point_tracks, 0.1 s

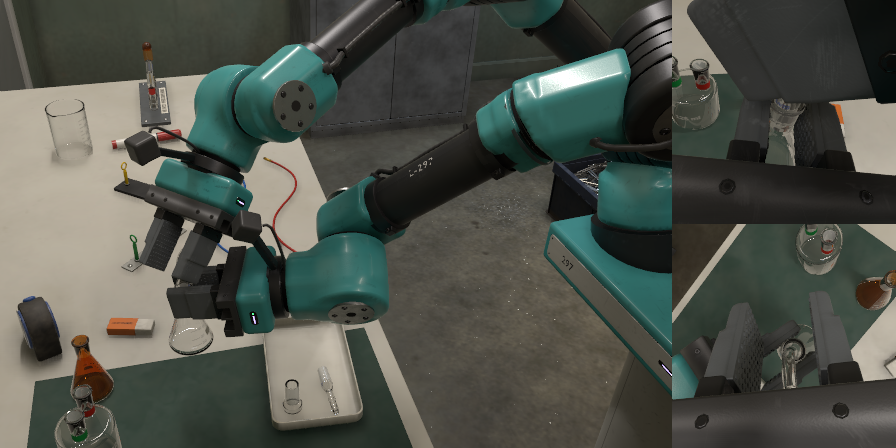R -175 42 759, -38 92 -12, -87 -30 39, 34. L -171 79 798, -99 8 9, 3 -58 82, 19. Camera 691, 2 -82 -58
0: (215.3, 160.5, 0.774)
1: (190.7, 270.8, 0.748)
2: (151.6, 254.5, 0.769)
10: (288.2, 285.5, 0.787)
11: (186.3, 281.9, 0.814)
12: (179.2, 304.5, 0.782)

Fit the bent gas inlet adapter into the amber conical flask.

0: (216.2, 160.7, 0.774)
1: (178.3, 265.5, 0.755)
2: (163.8, 259.3, 0.763)
10: (288.3, 285.2, 0.787)
11: (184.6, 287.2, 0.806)
12: (181.0, 298.9, 0.789)
